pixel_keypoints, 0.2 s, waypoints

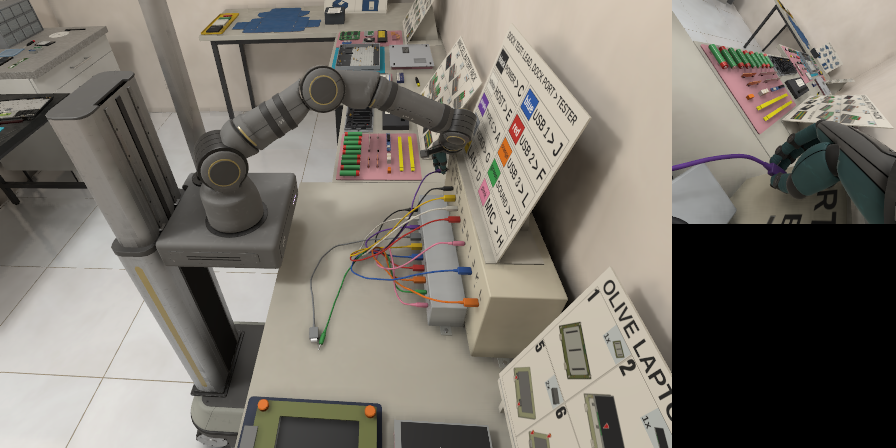R 283 -150 1097, 16 72 68, -6 -68 73, 6, tips 8 30 104, 20 46 105, 6 51 106. Base. Camera 776, -5 -74 -67

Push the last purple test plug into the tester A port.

R603359500604419503602413497t504520492i498494497m498487494 B500501500
